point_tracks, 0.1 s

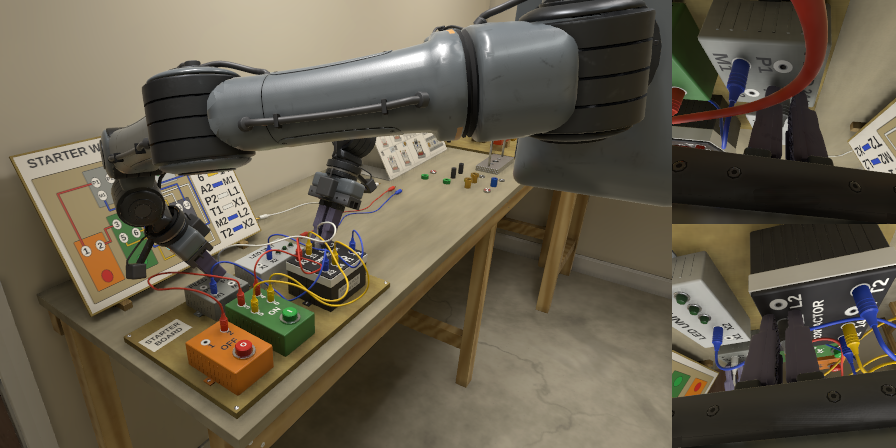R -28 28 935, -30 95 1, 80 26 -54, 10. L -225 87 884, 39 61 70, -69 -32 66, 11. Base. Camera 1353, 0 -90 -43
0: (339.2, 178.6, 0.934)
1: (314.6, 235.0, 0.943)
2: (326.8, 239.3, 0.927)
10: (172.8, 231.6, 0.800)
11: (208.9, 267.0, 0.894)
12: (217.5, 273.3, 0.874)
base: (0.000, 0.000, 0.000)

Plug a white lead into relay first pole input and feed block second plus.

0: (339.2, 178.6, 0.934)
1: (311.6, 234.0, 0.947)
2: (329.9, 240.3, 0.923)
10: (173.2, 231.9, 0.801)
11: (207.1, 265.7, 0.900)
12: (219.9, 275.1, 0.870)
